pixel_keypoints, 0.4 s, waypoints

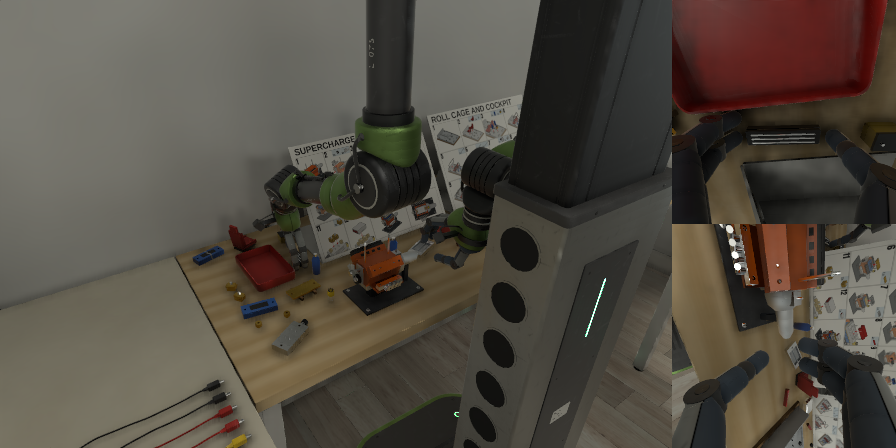R 212 48 944, -36 32 88, -38 -91 17, 30, tips 0 -24 146, 12 23 146, -12 22 146. L -106 76 1133, 11 85 52, -34 -46 82, 86, tips 0 52 145, 12 -51 146, -12 -51 146. Base. Camera 1421, -3 -87 -50

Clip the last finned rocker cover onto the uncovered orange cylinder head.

R632506500601546501593518499t500500500i500500500m500500500 L450484501454529498464559503t500498500i500502501m500502500 B500500500
